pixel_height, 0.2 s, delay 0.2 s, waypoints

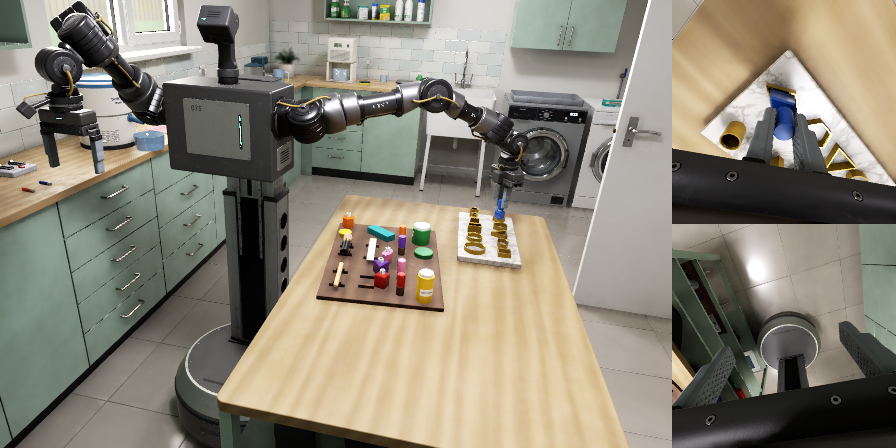R -561 342 1065, 0 100 0, -96 0 29, 110. L 568 581 1545, 0 100 0, 38 0 -92, 19. Base. Camera 665, 1 40 92, 100 -3 0

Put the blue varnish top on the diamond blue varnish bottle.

R076164324 L501203083500610500481 B500500501
